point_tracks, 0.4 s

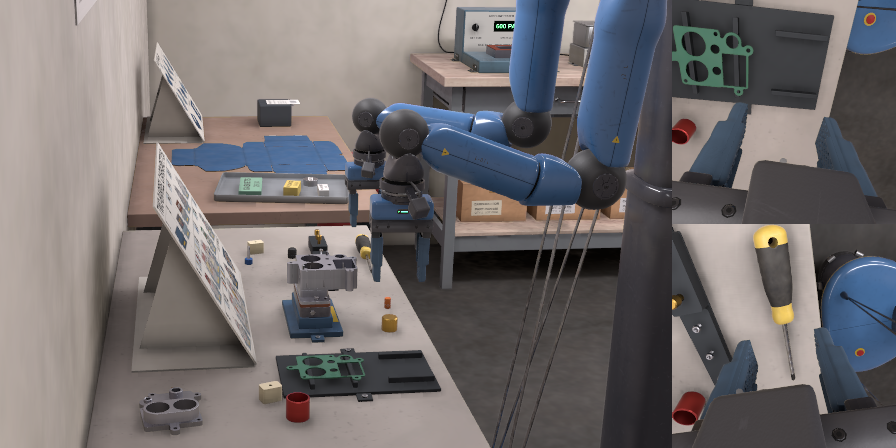R 67 -9 2249, -2 96 30, 99 -2 13, 50. L 100 76 1677, -2 95 30, 100 0 5, 60. Base. Camera 746, 2 -95 -30
0: (368.1, 163.9, 2.214)
1: (350.3, 219.2, 2.245)
2: (383.0, 218.5, 2.254)
10: (400.7, 198.2, 1.642)
11: (423.0, 271.1, 1.679)
12: (372.7, 271.1, 1.675)
base: (0.000, 0.000, 0.000)

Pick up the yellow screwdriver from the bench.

0: (367.5, 177.9, 2.222)
1: (349.8, 232.6, 2.254)
2: (382.5, 232.1, 2.261)
10: (400.7, 198.3, 1.641)
11: (423.0, 271.2, 1.679)
12: (372.7, 271.2, 1.675)
